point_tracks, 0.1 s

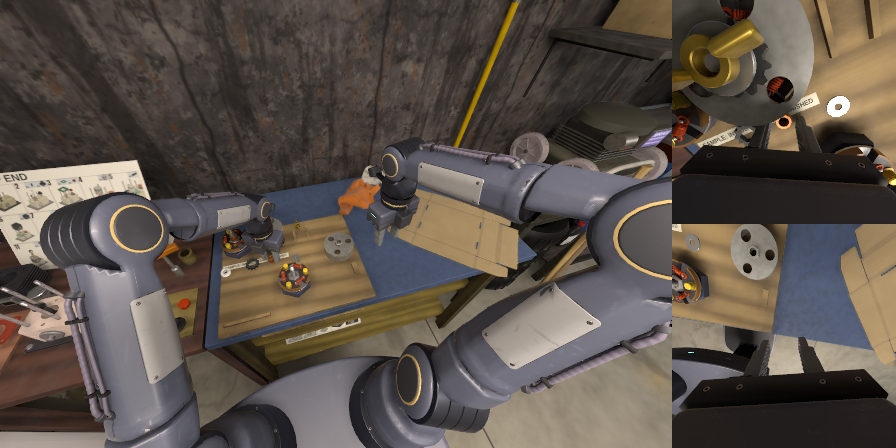R 129 32 594, 0 67 74, 86 -38 35, 40. L -213 107 757, 0 67 74, 97 18 -16, 34. Base. Camera 666, 0 -67 -74
0: (394.0, 200.3, 0.506)
1: (376.0, 240.2, 0.584)
2: (394.3, 230.7, 0.604)
10: (261.0, 232.2, 0.668)
11: (277.4, 257.7, 0.752)
12: (262.1, 254.3, 0.761)
base: (0.000, 0.000, 0.000)

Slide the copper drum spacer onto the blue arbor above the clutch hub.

0: (393.9, 200.3, 0.506)
1: (376.0, 240.2, 0.584)
2: (394.3, 230.7, 0.605)
10: (260.8, 232.1, 0.668)
11: (275.0, 257.2, 0.753)
12: (264.0, 254.7, 0.760)
